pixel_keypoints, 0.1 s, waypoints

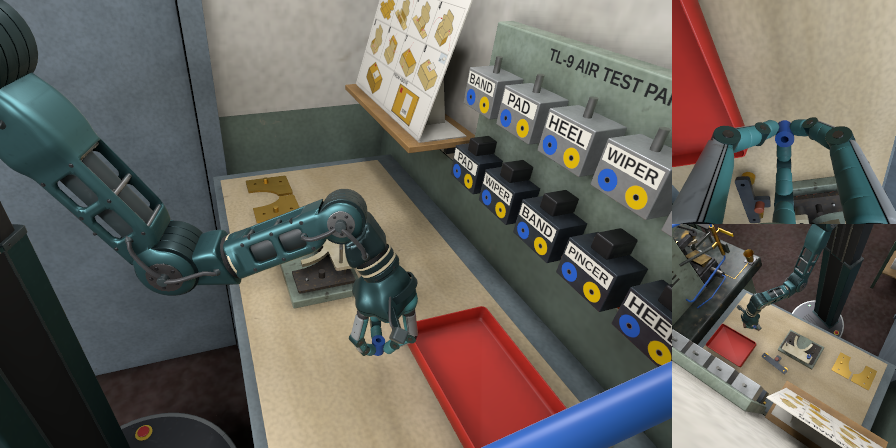R 71 196 726, -2 82 57, -92 -24 32, 17, tips 0 -16 152, 15 8 152, -15 8 152. Base. Camera 655, 1 -82 -57

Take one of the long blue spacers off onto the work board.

R550628505550707508538701501t500506498i492495496m508496496
